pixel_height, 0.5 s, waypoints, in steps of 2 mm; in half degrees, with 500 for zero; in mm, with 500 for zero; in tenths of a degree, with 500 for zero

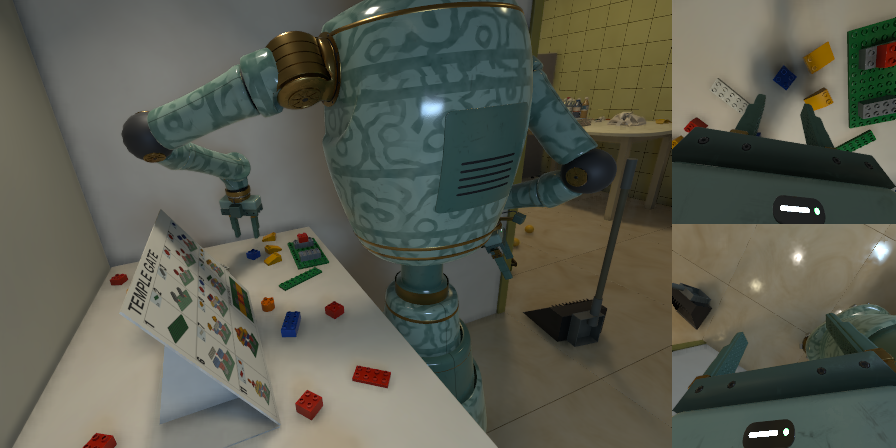R 465 508 873, 42 89 -18, -44 3 -90, 110. L -303 383 951, -2 99 14, 98 5 -17, 50. Base. Camera 1240, -3 37 93, 100 8 0

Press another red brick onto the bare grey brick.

R507263366 L175256418484565503500 B500500500
